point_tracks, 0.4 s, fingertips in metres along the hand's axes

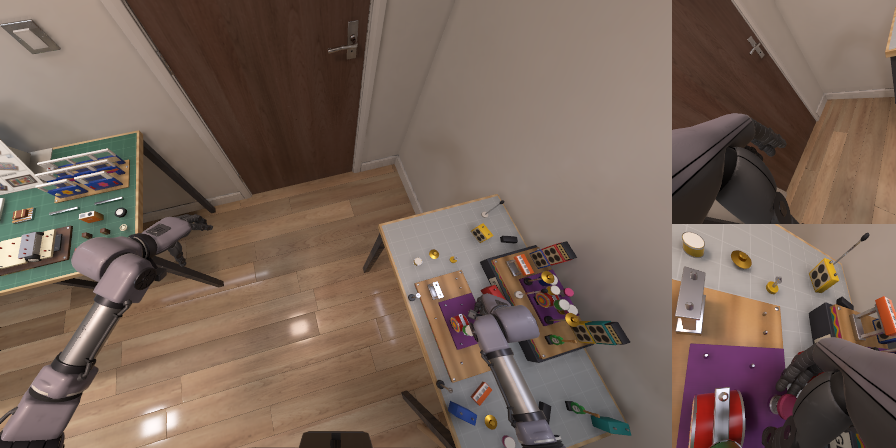R 452 295 803, 1 70 72, 42 -65 63, 40, tips 15 19 125, 23 74 126, 5 74 125, -11 40 66, -27 38 59. L -392 55 705, 0 36 93, -38 86 -34, 96, tips 15 12 123, 26 -105 124, 5 -106 125, -16 -106 122, -40 -102 103. Base. Head 0 69. Camera 1707, 0 -36 -93
0: (494.8, 297.9, 0.717)
1: (477.3, 324.8, 0.784)
2: (478.6, 308.0, 0.822)
3 thumb: (0.015, 0.019, 0.125)
4 index: (0.023, 0.074, 0.126)
5 middle: (0.005, 0.074, 0.125)
6 ring: (-0.011, 0.040, 0.066)
7 little: (-0.027, 0.038, 0.059)
10: (167.1, 227.8, 0.593)
11: (181.6, 261.9, 0.685)
12: (205.2, 224.7, 0.724)
13 thumb: (0.015, 0.012, 0.123)
14 index: (0.026, -0.105, 0.124)
15 middle: (0.005, -0.106, 0.125)
16 ring: (-0.016, -0.106, 0.122)
17 little: (-0.040, -0.102, 0.103)
base: (0.000, 0.000, 0.000)
head: (0.002, 1.200)

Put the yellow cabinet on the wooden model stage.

0: (497.8, 294.1, 0.707)
1: (479.7, 321.8, 0.774)
2: (481.0, 304.9, 0.812)
6 ring: (-0.012, 0.040, 0.066)
10: (167.2, 227.8, 0.593)
11: (181.6, 261.9, 0.685)
12: (205.2, 224.7, 0.724)
